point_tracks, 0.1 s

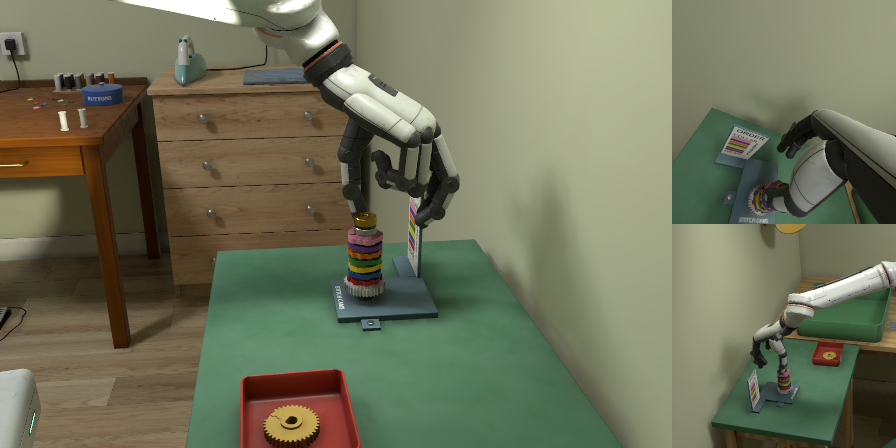R 76 -21 872, 1 92 38, 98 8 -20, 65, tips 23 21 177, 34 107 178, 9 107 178, -14 57 94, -31 55 85. Base. Camera 454, -1 -92 -39
0: (394.6, 117.6, 0.826)
1: (360.6, 204.6, 0.881)
2: (424.0, 209.1, 0.864)
3: (0.023, 0.021, 0.177)
4: (0.034, 0.107, 0.178)
5: (0.009, 0.107, 0.178)
6: (-0.014, 0.057, 0.094)
7: (-0.031, 0.055, 0.085)
base: (0.000, 0.000, 0.000)

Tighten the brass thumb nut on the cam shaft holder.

0: (386.9, 119.0, 0.825)
1: (355.5, 206.1, 0.880)
2: (414.6, 210.3, 0.864)
3: (0.024, 0.027, 0.177)
5: (0.009, 0.108, 0.178)
6: (-0.014, 0.057, 0.093)
7: (-0.030, 0.056, 0.084)
